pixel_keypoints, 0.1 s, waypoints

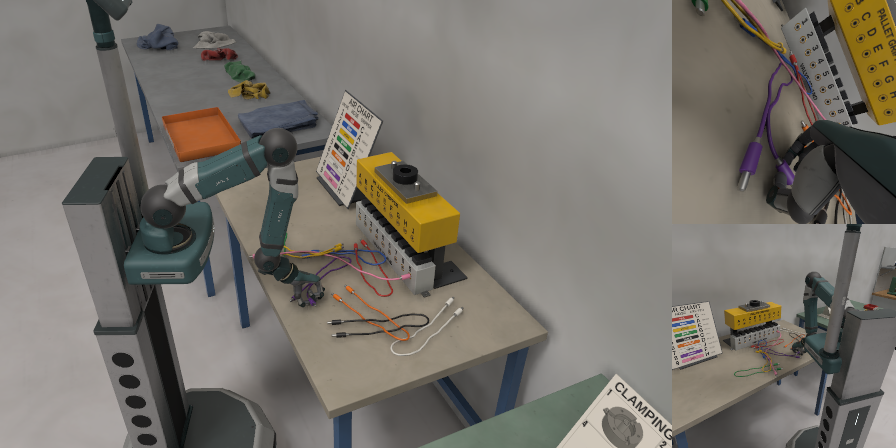R -72 252 1845, 21 93 30, 81 -34 47, 4, tips 18 32 106, 18 59 107, 7 44 70. Base. Camera 2060, -1 -83 -56

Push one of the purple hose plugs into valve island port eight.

R462568507475621501478617499t500500500i500499500m500500499 B500500500
